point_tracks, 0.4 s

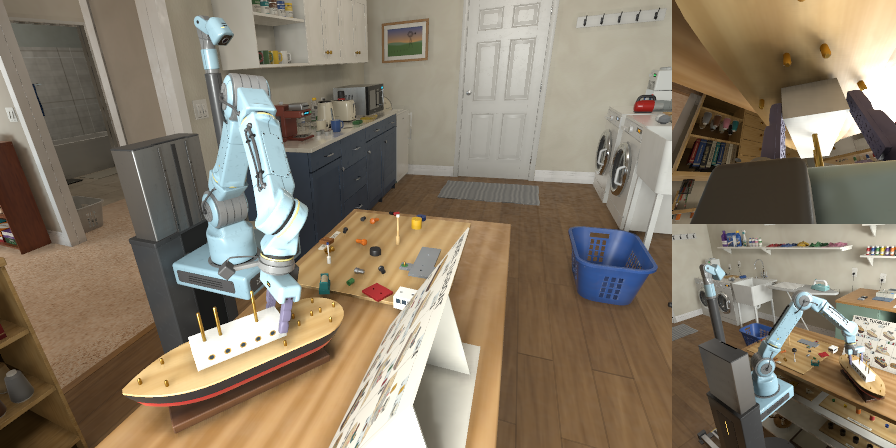R -128 170 742, -14 95 27, 50 30 -81, 58. Base. Camera 1390, -6 -92 -39
0: (276.6, 252.2, 0.710)
1: (263.6, 299.2, 0.774)
2: (277.8, 318.4, 0.711)
base: (0.000, 0.000, 0.000)

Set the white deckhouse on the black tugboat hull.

0: (276.6, 249.9, 0.709)
1: (262.8, 296.7, 0.774)
2: (278.1, 317.1, 0.707)
